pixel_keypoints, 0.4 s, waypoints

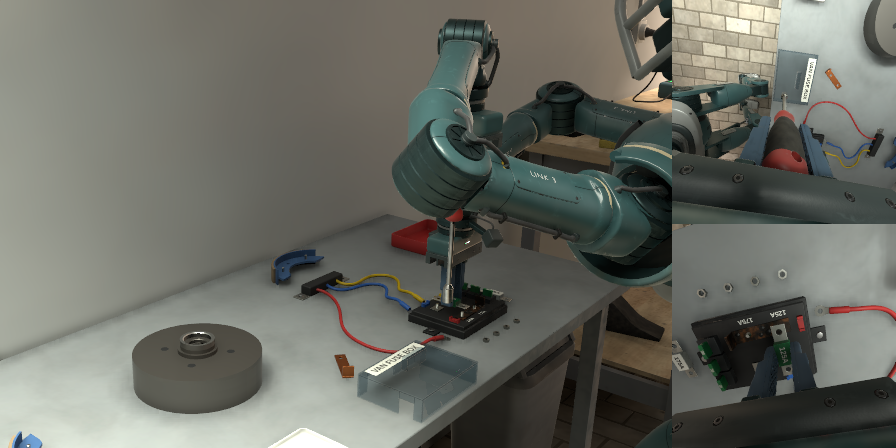R 202 127 1542, -2 95 31, -62 23 -75, 17. L 167 -43 1234, -2 95 31, -72 -23 66, 34. Base. Camera 652, 2 -95 -31

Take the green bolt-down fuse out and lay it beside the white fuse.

R660469567659557564651564568 L623326500612450491623455509 B500500500
